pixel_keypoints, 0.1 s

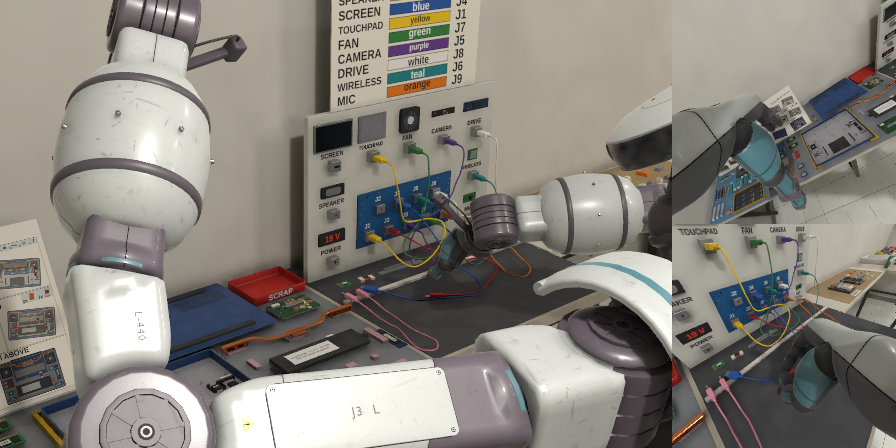R 196 99 1919, -52 69 49, 39 -32 86, 0, tips 24 46 133, 28 66 136, 9 55 93. L -247 -40 1167, -1 93 38, 63 30 -72, 119, tips 21 14 152, 30 -130 154, 6 -130 154. Base. Camera 887, 1 -93 -38

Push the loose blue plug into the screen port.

R613526516576591511580584514t500493500i498512500m500500500 L291306500 B500500500
